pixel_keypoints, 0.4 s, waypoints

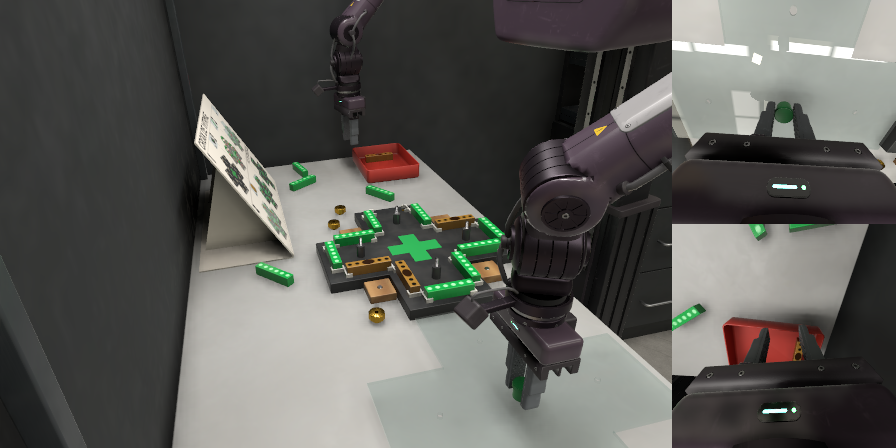R 41 -245 1348, 6 88 46, -38 -41 83, 42. L 235 207 596, 6 89 46, -21 -44 87, 25. Base. Camera 511, -6 -88 -46

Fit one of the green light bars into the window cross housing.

R466322442478392446464384442 L698627499680732481689751517 B500500500
